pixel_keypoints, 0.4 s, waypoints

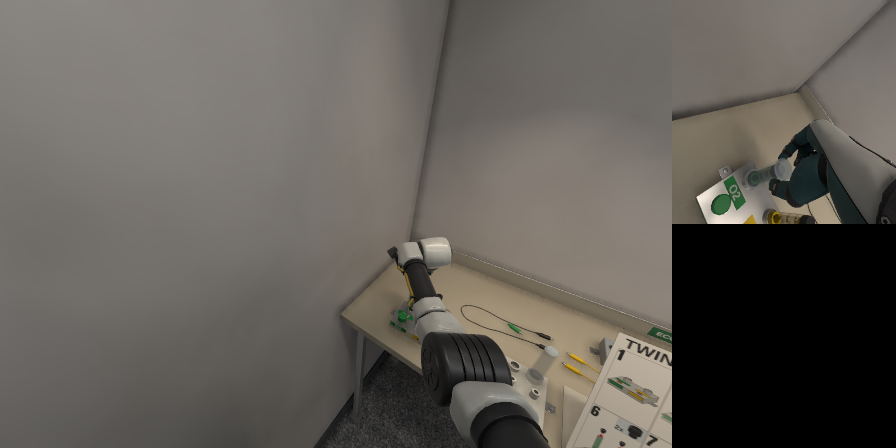R 261 191 815, 2 88 48, 20 -48 86, 15, tips 15 23 125, 16 62 126, 7 45 70, -10 41 62, -22 40 57. Base. Camera 719, 0 -87 -49

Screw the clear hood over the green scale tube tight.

R583540499578591494576578504t488501500i512501500m500500499r500500500l500500500 B500500500
